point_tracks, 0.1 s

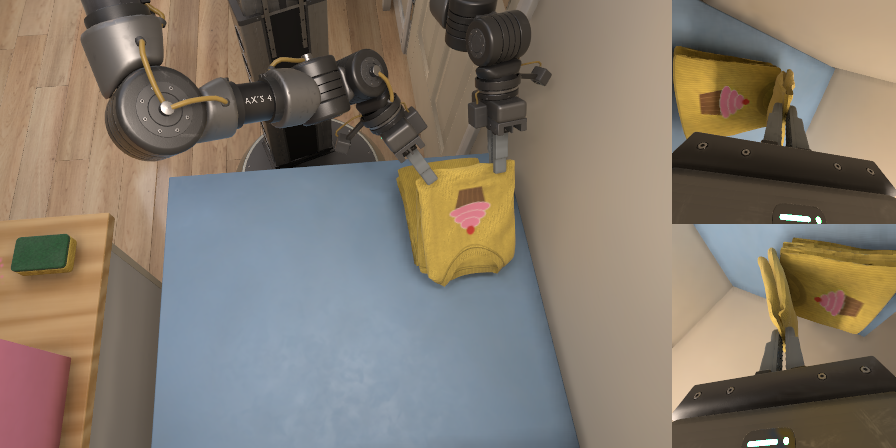R 158 -85 823, 61 66 44, -12 -47 88, 6. L 281 -104 831, 16 86 48, 13 47 -88, 7. Camera 1687, -1 -40 -92
0: (387.9, 120.9, 0.770)
1: (429.0, 176.7, 0.811)
2: (424.6, 170.9, 0.834)
10: (496.6, 94.6, 0.773)
11: (499.9, 165.8, 0.819)
12: (493.3, 160.3, 0.843)

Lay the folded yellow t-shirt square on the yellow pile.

0: (386.9, 119.3, 0.778)
1: (427.7, 174.7, 0.819)
2: (423.4, 169.3, 0.841)
10: (494.1, 93.4, 0.781)
11: (497.8, 164.0, 0.827)
12: (491.7, 158.9, 0.849)
